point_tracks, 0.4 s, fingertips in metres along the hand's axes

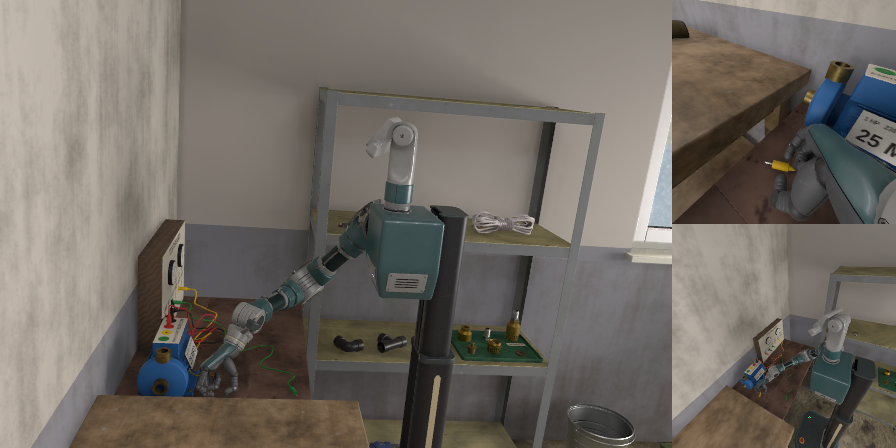R -301 447 1524, 14 97 -20, -92 5 -40, 12, tips 18 28 106, 17 66 107, 7 43 74, -10 40 66, -22 39 60. Base. Camera 851, 8 -97 -24
0: (213.4, 349.5, 1.547)
1: (224.4, 395.6, 1.530)
2: (211.9, 397.8, 1.517)
3 thumb: (0.018, 0.028, 0.106)
4 index: (0.017, 0.066, 0.107)
5 middle: (0.007, 0.043, 0.074)
6 ring: (-0.010, 0.040, 0.066)
7 little: (-0.022, 0.039, 0.060)
base: (0.000, 0.000, 0.000)

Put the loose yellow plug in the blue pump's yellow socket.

0: (209.1, 357.5, 1.546)
1: (219.7, 403.8, 1.530)
2: (207.0, 406.0, 1.518)
3 thumb: (0.018, 0.027, 0.106)
7 little: (-0.021, 0.039, 0.059)
